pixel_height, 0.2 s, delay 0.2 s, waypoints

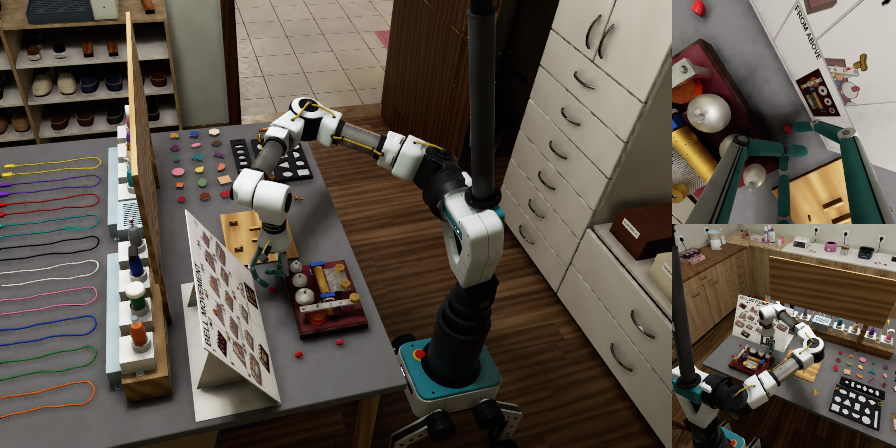R -97 1186 1072, -1 100 1, -72 -1 69, 37, tips 0 30 175, 19 11 200, -19 11 200. Base. Camera 1228, 4 67 74, 100 -6 0

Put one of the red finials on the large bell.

R274288017500506501510t500517485i499500500m500500500 B500500500
